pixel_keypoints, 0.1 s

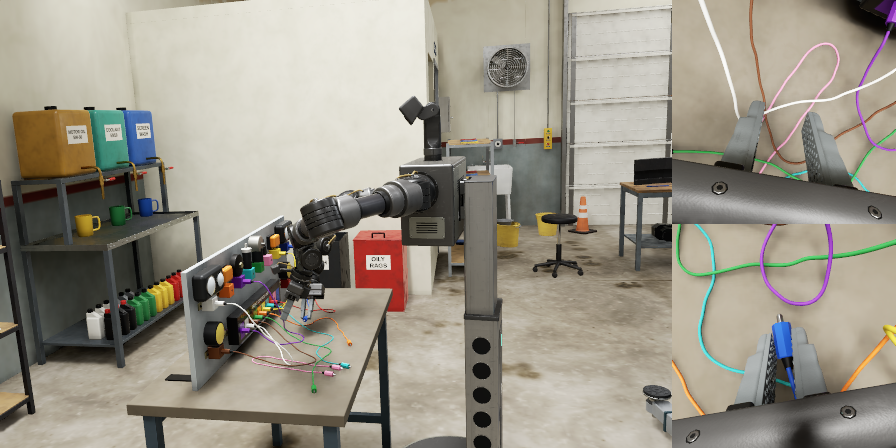R -111 341 2192, -10 89 -44, -97 1 23, 15. L -162 288 1882, -37 91 19, 7 -17 98, 33. Base. Camera 1584, -5 -98 -17

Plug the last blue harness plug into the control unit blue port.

R475562492474608497468608497 L462583500 B500500500
